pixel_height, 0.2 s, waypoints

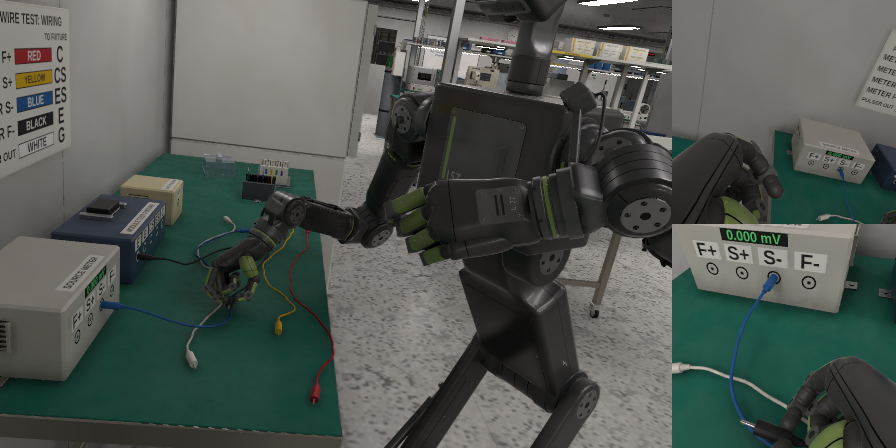R -134 486 931, 15 81 -57, -99 12 -8, 1, tips 17 36 105, 18 58 107, 6 45 63, -10 43 56, -22 41 51. L 111 177 577, -35 58 73, 92 8 38, 14, tips 17 -27 107, 18 -67 108, 6 -44 74, -10 -40 66, -21 -39 60. Base. Camera 512, 4 31 95, 99 -13 0

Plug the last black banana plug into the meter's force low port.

R223303031496516493499t501502499i501497498m500500500r500500500l501499501 L413226334500500500501t500500500i500500500m500500500r500500500l500500500 B500500500
